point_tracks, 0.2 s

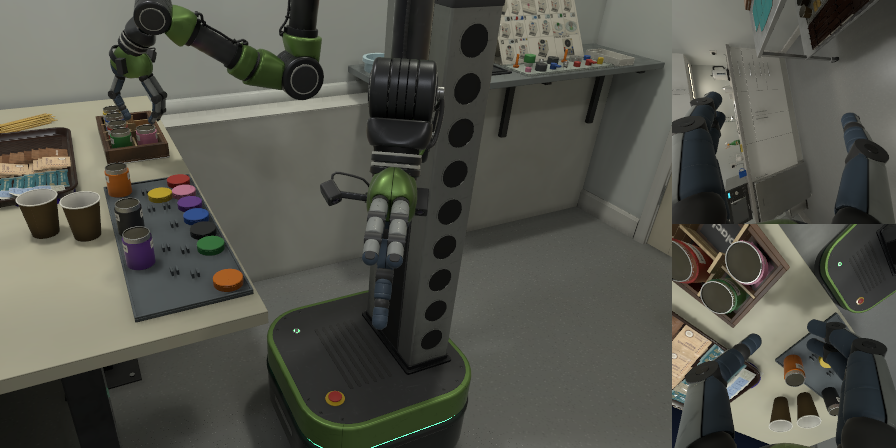R -438 -245 1260, 0 87 50, 97 11 -19, 50, tips 0 -34 146, 12 33 146, -12 33 146. L 48 68 599, -15 83 -54, 5 55 83, 126, tips 0 75 145, 12 -74 147, -12 -74 147. Base. Camera 1306, 3 -87 -50
0: (129.7, 59.4, 1.201)
1: (125.3, 112.5, 1.267)
2: (153.7, 114.8, 1.253)
3: (0.000, -0.034, 0.146)
4: (0.012, 0.033, 0.146)
5: (-0.012, 0.033, 0.146)
10: (391.3, 196.0, 0.663)
11: (379.3, 315.1, 0.659)
12: (382.2, 251.5, 0.538)
13: (0.000, 0.075, 0.145)
14: (0.012, -0.074, 0.147)
15: (-0.012, -0.074, 0.147)
base: (0.000, 0.000, 0.000)

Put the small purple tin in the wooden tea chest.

0: (127.3, 65.3, 1.142)
1: (123.2, 120.4, 1.209)
2: (152.3, 123.4, 1.193)
4: (0.012, 0.035, 0.146)
10: (391.2, 195.9, 0.663)
11: (379.2, 314.9, 0.659)
12: (382.1, 251.4, 0.538)
